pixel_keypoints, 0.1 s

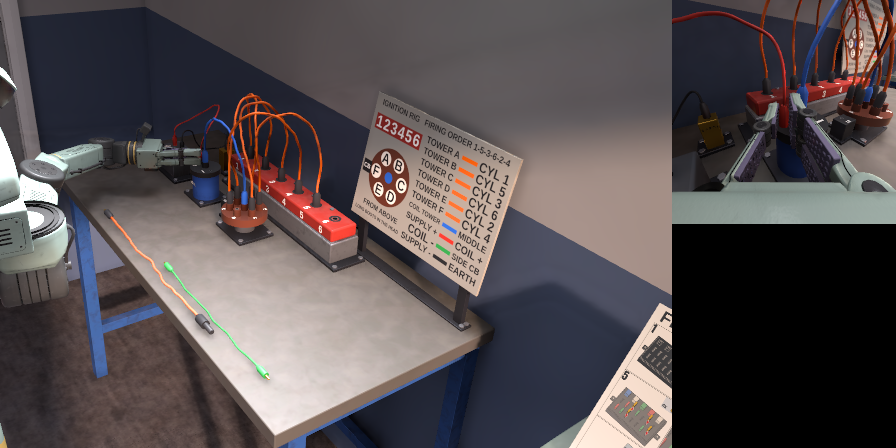R -382 -187 1873, 100 3 9, 6 50 -86, 12. Base. Camera 909, 7 -87 -50

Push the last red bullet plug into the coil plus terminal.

R314393500360390503358400496 B500500500
